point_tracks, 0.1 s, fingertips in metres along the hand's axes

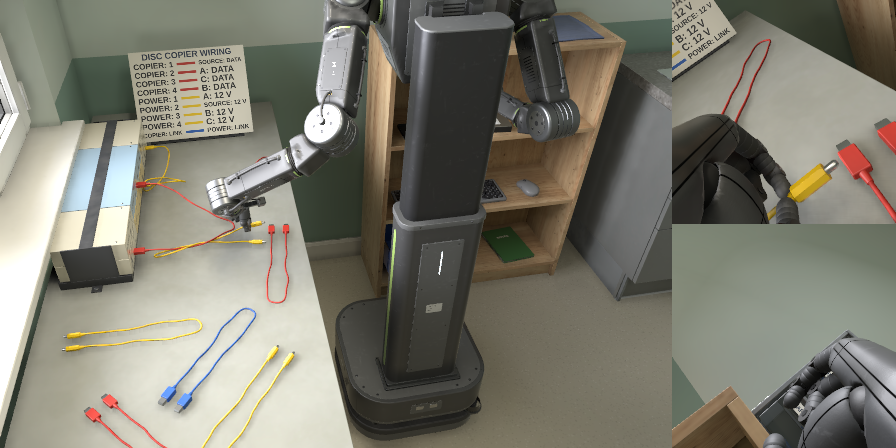R 280 -452 1776, -43 -8 90, -46 -84 -30, 12, tips 14 22 90, 14 57 91, 5 36 62, -8 33 56, -18 33 50. L -222 8 1531, 20 75 63, 15 61 -78, 0, tips 14 -31 90, 16 -44 92, 6 -37 57, -8 -35 51, -18 -34 46. Base. Camera 1783, 1 -79 -62
0: (453.7, 64.7, 1.668)
1: (431.4, 75.9, 1.781)
2: (426.9, 66.0, 1.771)
3 thumb: (0.014, 0.022, 0.090)
4 index: (0.014, 0.057, 0.091)
5 middle: (0.005, 0.036, 0.062)
6 ring: (-0.008, 0.033, 0.056)
7 little: (-0.018, 0.033, 0.050)
10: (234.2, 189.0, 1.455)
11: (248.6, 228.3, 1.523)
12: (248.3, 223.5, 1.539)
13 thumb: (0.014, -0.031, 0.090)
14 index: (0.016, -0.044, 0.092)
15 middle: (0.006, -0.037, 0.057)
16 ring: (-0.008, -0.035, 0.051)
17 little: (-0.018, -0.034, 0.046)
base: (0.000, 0.000, 0.000)

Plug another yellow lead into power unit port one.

0: (453.6, 64.7, 1.668)
1: (431.4, 75.9, 1.781)
2: (426.8, 65.9, 1.771)
5 middle: (0.005, 0.036, 0.063)
10: (234.1, 189.1, 1.455)
11: (248.6, 228.4, 1.523)
12: (248.3, 223.6, 1.538)
13 thumb: (0.016, -0.043, 0.084)
14 index: (0.018, -0.033, 0.085)
15 middle: (0.006, -0.037, 0.055)
16 ring: (-0.008, -0.036, 0.050)
17 little: (-0.018, -0.034, 0.045)
